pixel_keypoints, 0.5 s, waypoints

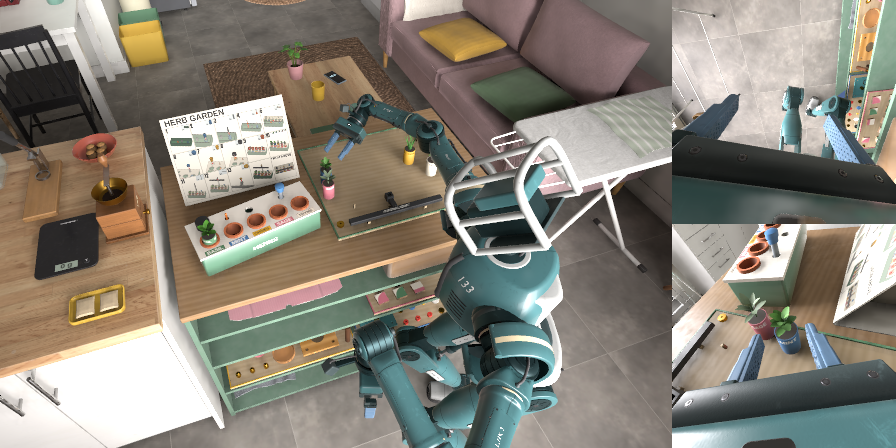R -6 -252 1639, -57 82 -7, -75 -48 45, 54. L 72 354 1018, 2 67 75, 3 -75 66, 110. Base. Camera 1174, -2 -67 -75

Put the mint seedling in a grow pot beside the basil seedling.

R516359512505407513491394513 L534703500 B500500500
